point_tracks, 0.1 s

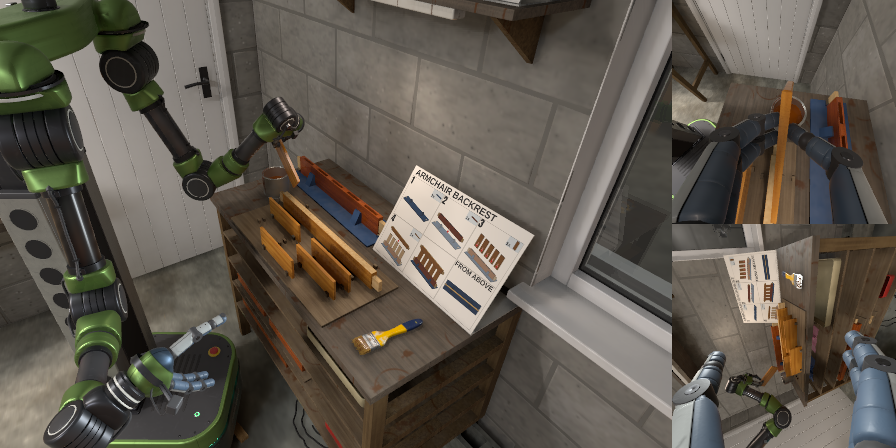R -237 242 833, 65 -11 75, -29 88 38, 126, tips 0 -75 146, 12 74 147, -12 74 147. L -190 -282 1484, -39 25 89, 82 -35 46, 3, tips 0 10 144, 12 -10 147, -12 -10 147. Base. Camera 901, 0 -81 -59
0: (148.8, 373.5, 0.742)
1: (217.4, 319.7, 0.805)
2: (203.1, 379.1, 0.860)
3: (0.000, -0.075, 0.146)
4: (0.012, 0.074, 0.147)
5: (-0.012, 0.074, 0.147)
10: (289.4, 123.7, 1.377)
11: (281.9, 138.7, 1.489)
12: (276.0, 140.5, 1.479)
13: (0.000, 0.010, 0.144)
14: (0.012, -0.010, 0.147)
15: (-0.012, -0.010, 0.147)
base: (0.000, 0.000, 0.000)

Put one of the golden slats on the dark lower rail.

0: (148.8, 373.5, 0.742)
1: (217.4, 319.7, 0.805)
2: (203.1, 379.0, 0.860)
10: (301.0, 122.4, 1.408)
11: (289.4, 130.5, 1.518)
12: (284.4, 132.0, 1.509)
13: (0.000, -0.011, 0.133)
14: (0.012, 0.007, 0.139)
15: (-0.012, 0.010, 0.137)
